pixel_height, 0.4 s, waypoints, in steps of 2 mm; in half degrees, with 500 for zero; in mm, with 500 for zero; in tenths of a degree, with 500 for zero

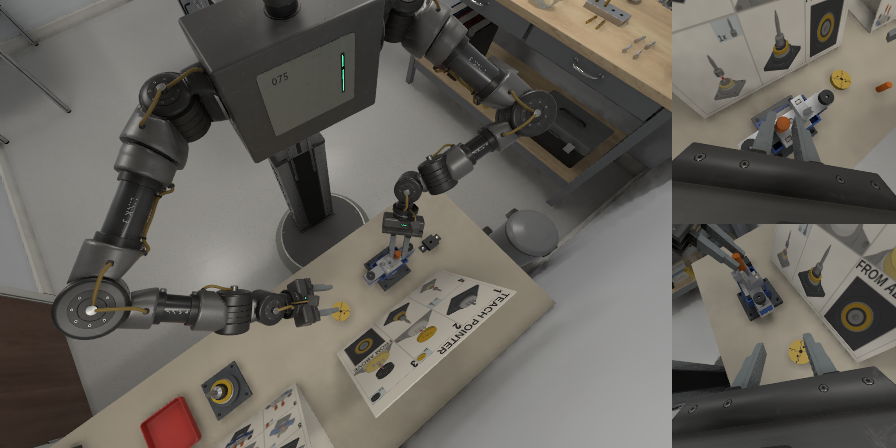R -53 860 143, 68 71 20, 28 0 -96, 52. L 143 879 277, -10 76 -64, -99 0 15, 24. Base. Camera 1837, -4 92 39, 100 4 0

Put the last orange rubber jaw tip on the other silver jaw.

R329298487500501500500 L397252481500500500514 B500500500
